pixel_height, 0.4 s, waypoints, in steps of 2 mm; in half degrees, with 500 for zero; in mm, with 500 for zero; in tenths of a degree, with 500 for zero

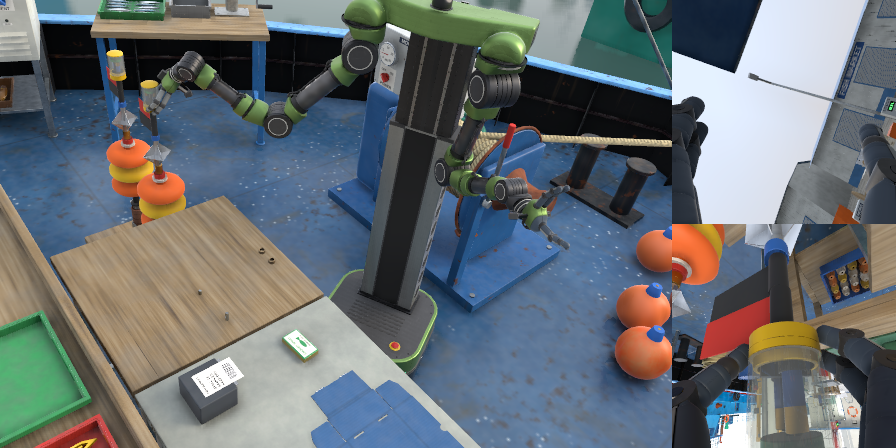R -551 1023 1856, -60 78 -16, 24 -2 -97, 51, tips 0 -34 145, 12 35 147, -12 33 146. L 687 880 1194, 25 -59 -77, 18 81 -56, 126, tips 0 75 145, 12 -74 147, -12 -74 147. Base. Camera 2178, 6 63 78, 100 -10 0

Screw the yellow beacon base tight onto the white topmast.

R151104579500601501486t500504500i500497500m500497500 L562216649500500500500 B500500500
